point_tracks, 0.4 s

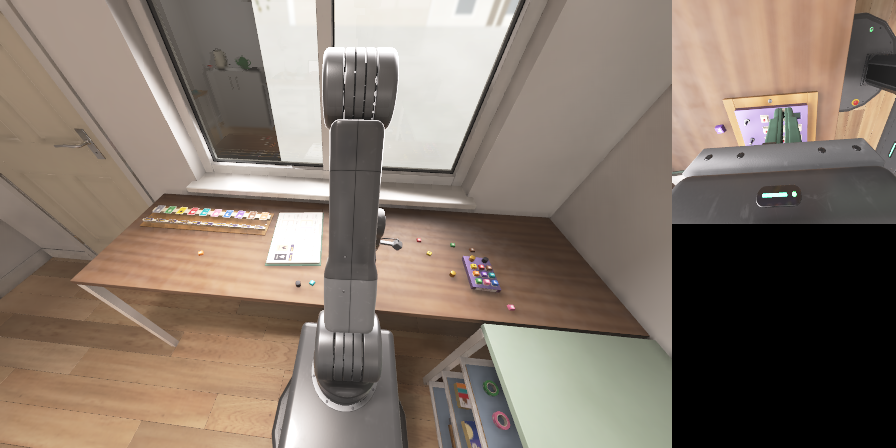R 101 155 789, 0 72 70, -9 70 -71, 3. Base. Camera 739, 0 -72 -70
0: (367.2, 244.9, 0.705)
1: (363.8, 264.3, 0.797)
2: (363.8, 269.7, 0.780)
base: (0.000, 0.000, 0.000)

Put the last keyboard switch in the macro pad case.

0: (357.3, 252.7, 0.700)
1: (354.8, 271.7, 0.791)
2: (354.7, 276.6, 0.776)
